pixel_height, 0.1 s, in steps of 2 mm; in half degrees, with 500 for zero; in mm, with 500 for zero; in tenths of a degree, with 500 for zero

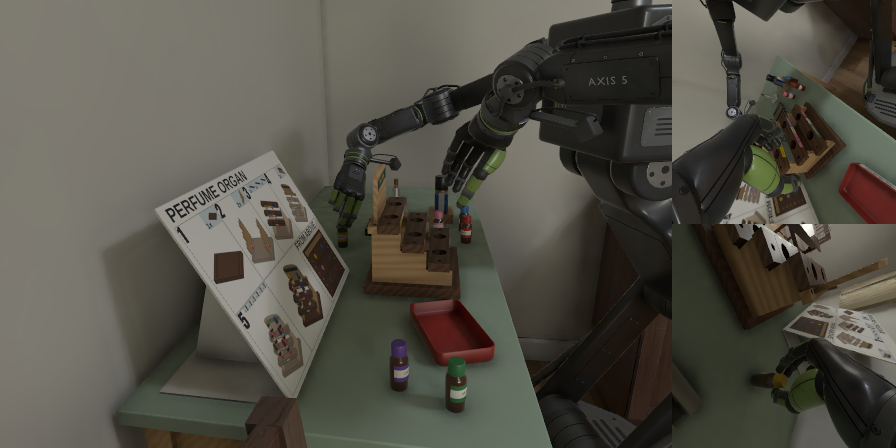R 1 341 1045, -42 91 -3, 8 0 -100, 22, tips 15 29 125, 23 65 125, 6 67 125, -10 40 66, -22 39 60. L 201 192 712, -40 90 15, -28 3 -96, 53, tips 15 -13 125, 21 -81 126, 4 -80 125, -12 -81 122, -27 -83 109. Base. Camera 1185, -1 31 95, 100 4 0

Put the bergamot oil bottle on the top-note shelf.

R341221422500500500491t500505500i500496500m500496500r500500500l500500500 L463192497500500500499t500500500i500500500m500500500l500500500 B500500500
